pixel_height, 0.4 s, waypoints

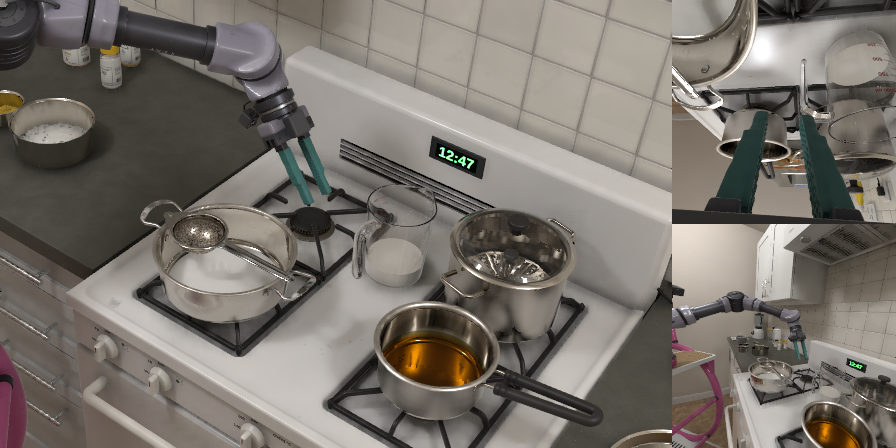R 41 1023 1385, 46 79 -41, 70 -5 71, 29. Camera 1203, 4 62 79, 100 -7 0

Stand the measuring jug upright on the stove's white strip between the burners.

done
